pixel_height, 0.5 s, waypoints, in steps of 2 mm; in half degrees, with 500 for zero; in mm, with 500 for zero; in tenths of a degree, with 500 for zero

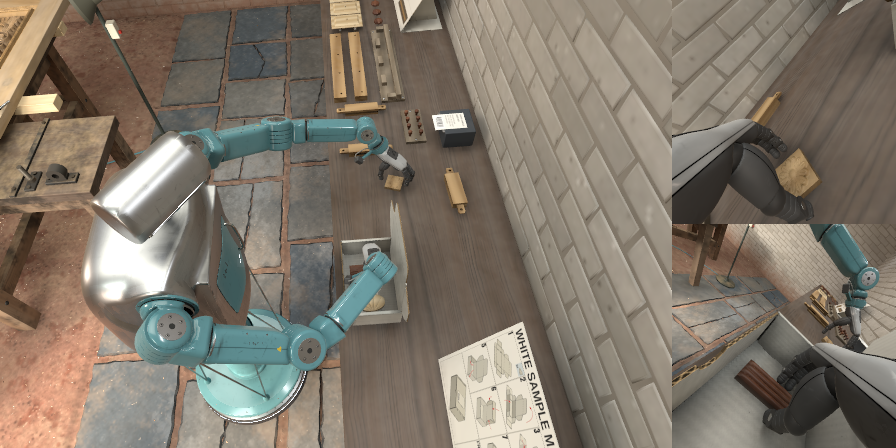R 34 1199 622, 0 100 0, -5 0 100, 40, tips 15 20 124, 21 74 126, 4 74 125. L 131 1191 959, 0 100 0, -96 0 30, 74, tips 15 -2 125, 21 -91 126, 4 -91 125. Base. Camera 2058, -5 83 55, 100 6 0

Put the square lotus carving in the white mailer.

R369267430501501501501t500500500i500501500m500500500 L393181427501500500495t500496500i500504500m500506500 B500500500
